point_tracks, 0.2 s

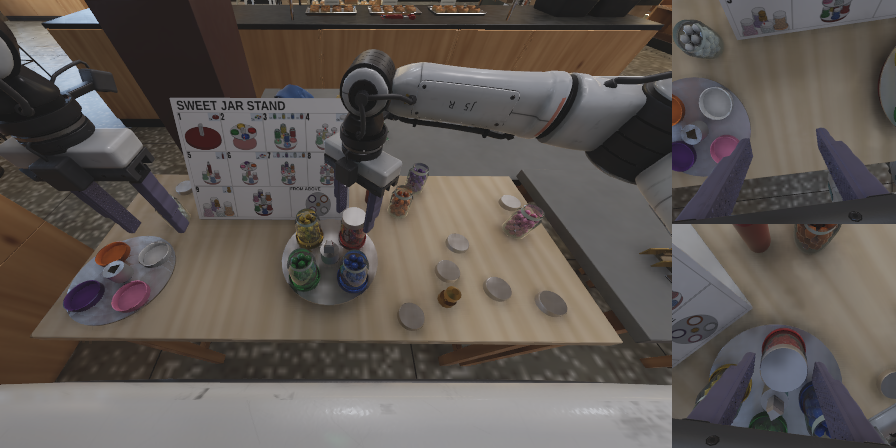R 40 -18 487, 0 61 79, 71 56 -43, 68. L -315 0 391, 0 60 80, 100 0 0, 76. Base. Head 0 53. Camera 500, 0 -60 -80
0: (358.2, 171.2, 0.391)
1: (339.1, 204.3, 0.505)
2: (369.2, 226.3, 0.468)
10: (96.3, 167.9, 0.295)
11: (182.2, 222.8, 0.391)
12: (127.2, 223.0, 0.391)
base: (0.000, 0.000, 0.000)
head: (0.001, 0.921)

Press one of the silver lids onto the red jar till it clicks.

0: (358.4, 169.8, 0.389)
1: (339.1, 203.4, 0.503)
2: (369.4, 225.4, 0.466)
10: (96.4, 168.1, 0.295)
11: (182.3, 222.9, 0.391)
12: (127.2, 223.1, 0.391)
